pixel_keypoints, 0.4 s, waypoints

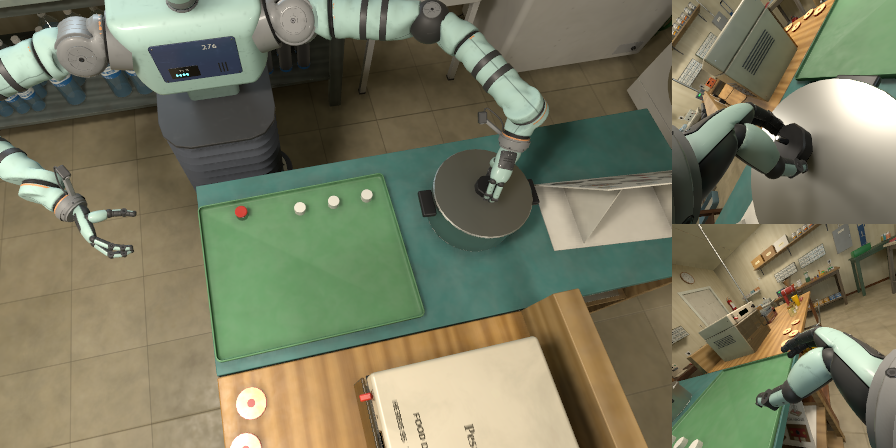R -439 15 956, 95 4 31, 8 92 -38, 66, tips 13 0 104, 18 78 106, 3 79 105. L 363 -90 1074, -3 40 92, 21 -90 39, 45, tips 14 -10 104, 16 -69 105, 4 -67 105. Base. Camera 1085, 3 -39 -92

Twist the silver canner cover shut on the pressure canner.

R230506500296484499292536502t500500500i500501500m500500500 L669402498651429495649454502t489465489i502523495m502511497 B500500500
